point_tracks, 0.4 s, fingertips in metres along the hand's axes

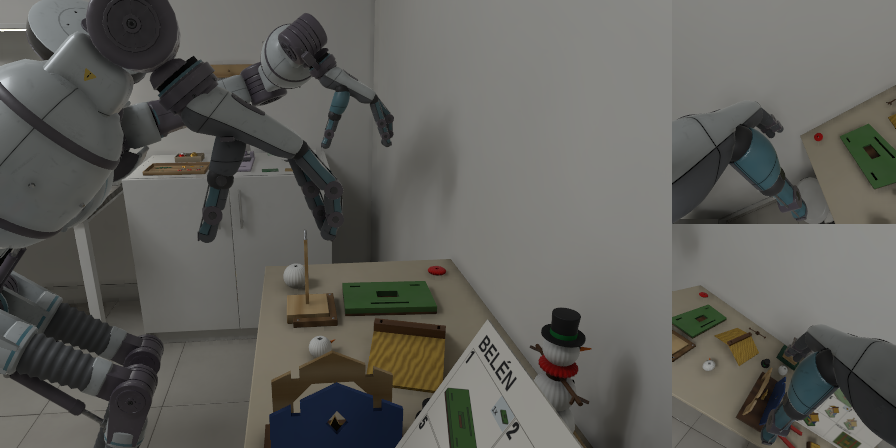R -83 1 609, 1 94 33, 99 -6 13, 119, tips 21 -14 152, 30 130 154, 6 130 155. L 48 -194 1168, 1 94 33, -99 6 -14, 119, tips 22 14 152, 30 -130 154, 6 -130 154. Base. Camera 522, -1 -94 -33
0: (260.3, 124.2, 0.569)
1: (208.0, 227.8, 0.600)
2: (323.6, 220.5, 0.618)
3 thumb: (0.021, -0.014, 0.152)
4 index: (0.030, 0.130, 0.154)
5 middle: (0.006, 0.130, 0.155)
10: (355.7, 85.8, 1.128)
11: (325.9, 140.4, 1.158)
12: (384.8, 138.1, 1.177)
13 thumb: (0.022, 0.014, 0.152)
14 index: (0.030, -0.130, 0.154)
15 middle: (0.006, -0.130, 0.154)
base: (0.000, 0.000, 0.000)

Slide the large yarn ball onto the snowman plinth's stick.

0: (267.0, 125.8, 0.573)
1: (213.9, 228.4, 0.603)
2: (328.8, 221.9, 0.622)
10: (358.8, 87.9, 1.133)
11: (328.8, 142.0, 1.163)
12: (387.3, 140.1, 1.182)
base: (-0.013, 0.000, -0.018)
